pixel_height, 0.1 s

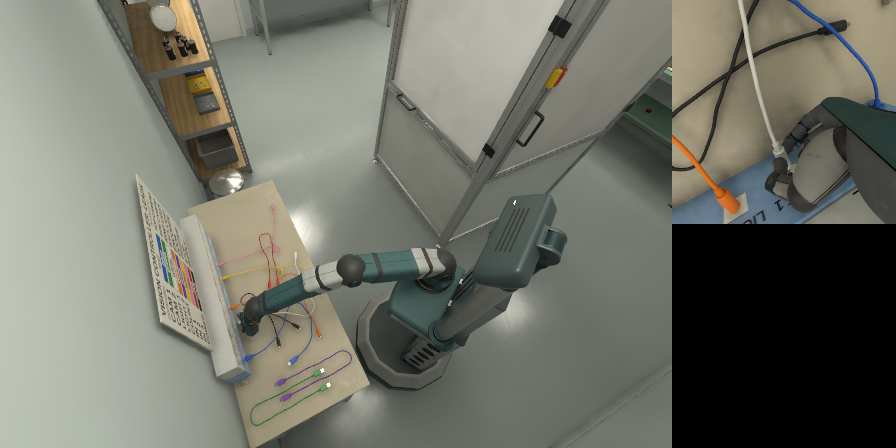R -368 1238 333, -73 59 35, 30 73 -61, 2, tips 18 34 106, 19 57 109, 7 45 63. Base. Camera 1283, 1 84 54, 100 -1 0

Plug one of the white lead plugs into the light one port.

R238321045499502500498t500510495i502490495m500500500 B500500500
